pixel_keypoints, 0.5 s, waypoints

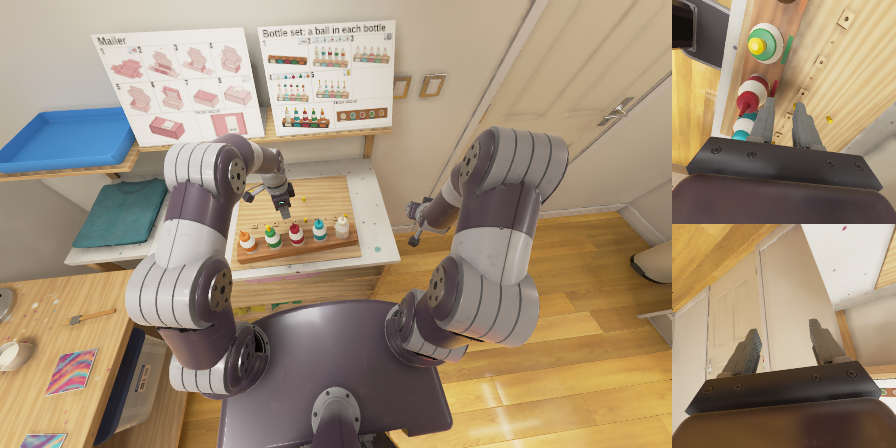R 285 -49 762, 21 -17 96, -96 -24 16, 68. L -177 -43 781, 0 55 84, -35 -78 51, 28. Base. Camera 807, 0 -54 -84

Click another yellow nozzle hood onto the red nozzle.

R590484501 L464455669466477647469490651 B500500500
